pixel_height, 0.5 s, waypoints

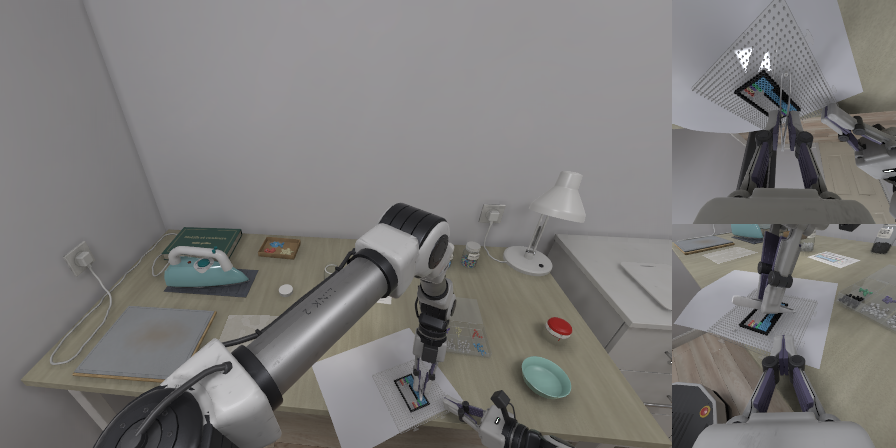R 274 770 389, -67 34 66, 70 0 71, 0. L 209 745 423, -11 93 -36, 95 0 -30, 11. Camera 791, 0 54 84, 100 0 0

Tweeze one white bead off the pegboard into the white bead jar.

R449404018499500499501 L421383046500500500495
